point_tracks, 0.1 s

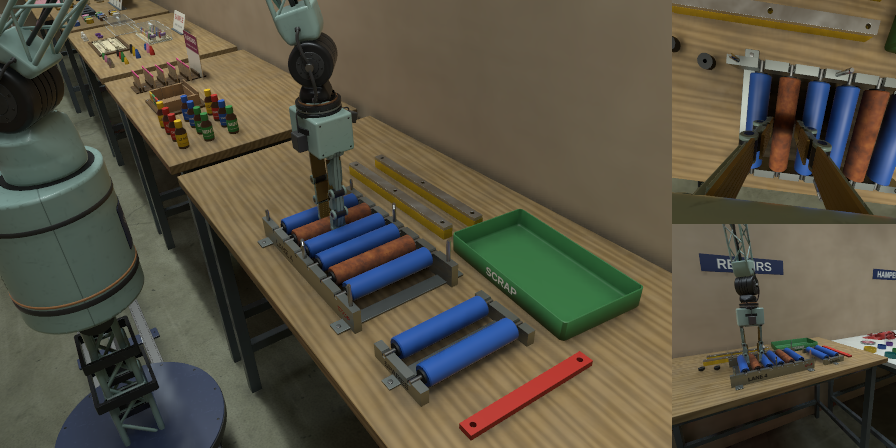R -11 -23 1237, 9 84 54, 50 43 -75, 43. Base. Camera 715, -10 -84 -54
0: (324.4, 163.1, 1.172)
1: (323.1, 206.4, 1.261)
2: (337.3, 218.5, 1.213)
base: (0.000, 0.000, 0.000)

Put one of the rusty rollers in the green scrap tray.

0: (324.4, 166.3, 1.176)
1: (323.2, 209.3, 1.265)
2: (337.5, 221.4, 1.217)
